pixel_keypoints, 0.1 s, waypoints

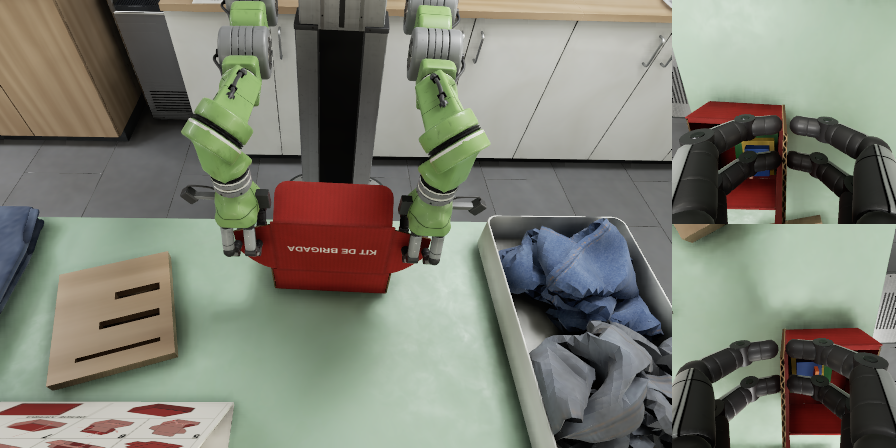R -157 34 767, 2 64 77, 5 -77 64, 6, tips 18 -12 131, 18 10 131, -18 10 131, -18 -9 131. L 143 47 766, -8 64 77, 0 77 -64, 6, tips 18 12 131, 18 -10 131, -18 -10 130, -18 10 131. Base. Camera 1590, 3 -62 -78

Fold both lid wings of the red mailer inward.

R406433555415521521416511521t500505500i500496500m500496500r500501500 L588444555575531521574521521t500495500i500503500m500505500r500499500 B500500500
